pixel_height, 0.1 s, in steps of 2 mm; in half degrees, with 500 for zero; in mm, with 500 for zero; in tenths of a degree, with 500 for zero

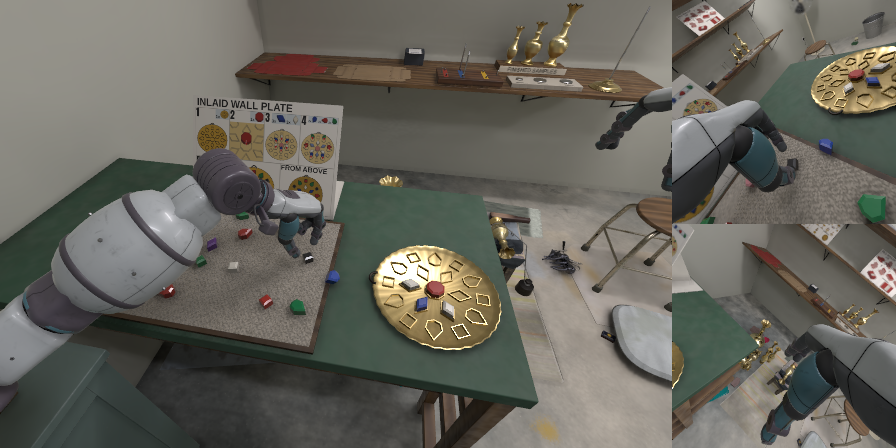R 553 293 500, 0 100 0, -11 0 99, 119, tips 21 -13 152, 30 130 154, 6 130 155. L -70 496 482, 3 100 3, -71 4 -71, 17, tips 21 -32 153, 23 -84 155, 9 -54 93. Base. Camera 1433, 0 67 74, 100 0 0

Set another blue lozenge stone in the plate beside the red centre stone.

R636159570500500500500t500500500 L286237469500481501501t500500500i500500500m500501500
